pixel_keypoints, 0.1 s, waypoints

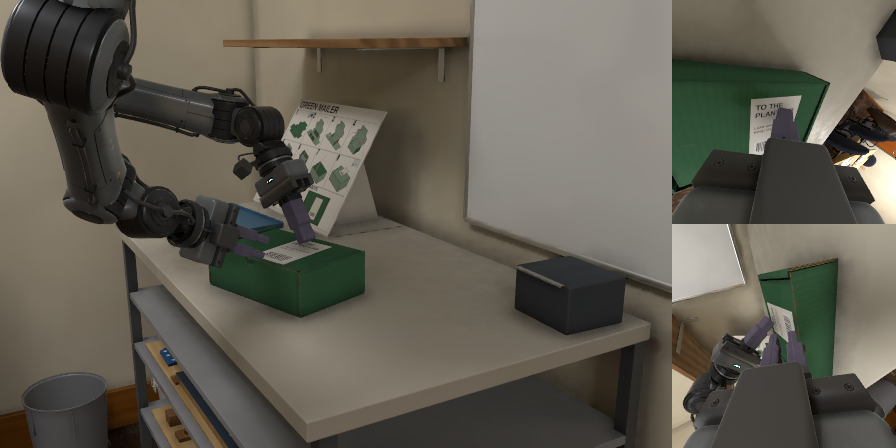R -127 34 1118, 63 24 74, -28 96 -6, 13. L -53 19 1211, 39 91 -13, 61 -36 -70, 0. Base. Camera 422, -1 -97 -25

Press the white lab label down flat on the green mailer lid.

R368499457432511460425542460 L436422488466514489459520489 B500500500
